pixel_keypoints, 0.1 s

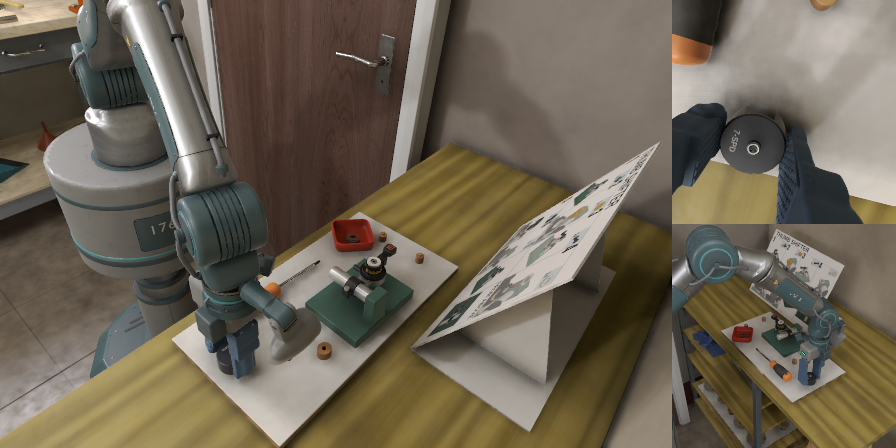R -131 193 630, -5 78 62, 75 44 -50, 42. Base. Camera 585, 5 -78 -62

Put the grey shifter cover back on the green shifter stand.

R397604480393676480418712484 B500500500
